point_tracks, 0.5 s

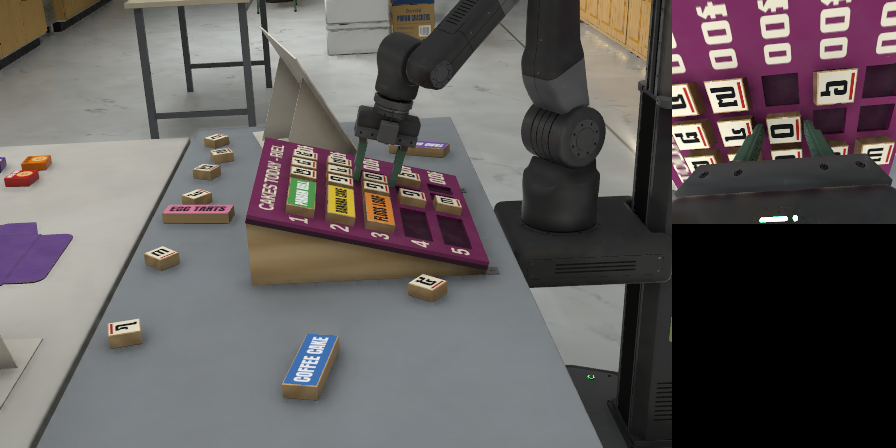R 72 -87 1628, -21 91 37, 98 19 8, 56. Base. Camera 1424, -5 -93 -38
0: (389.3, 113.0, 1.584)
1: (353.9, 171.3, 1.625)
2: (394.3, 179.4, 1.631)
base: (0.000, 0.000, 0.000)

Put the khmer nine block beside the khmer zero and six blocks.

0: (373.3, 87.2, 1.580)
1: (338.9, 146.9, 1.619)
2: (379.4, 154.1, 1.629)
